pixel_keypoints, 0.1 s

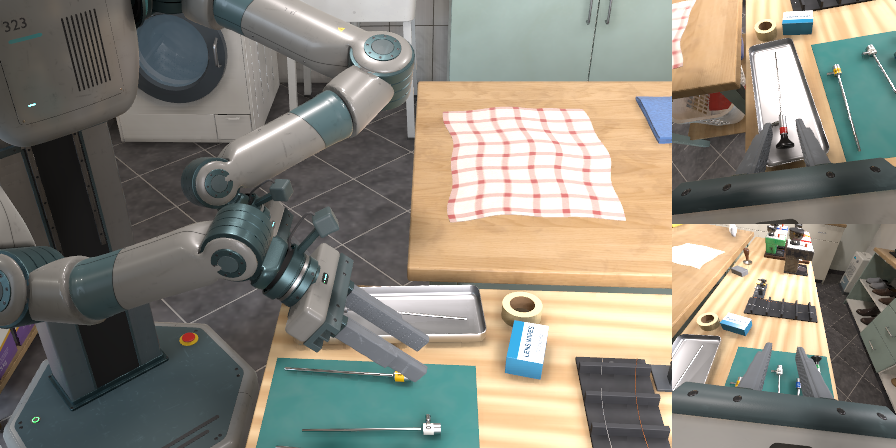R 96 159 970, 81 54 24, -14 57 -81, 42. L -14 115 1226, 64 67 38, -11 57 -81, 42. Camera 827, -5 -82 -57

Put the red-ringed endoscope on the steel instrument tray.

R498618500 L422487475471587476477549477
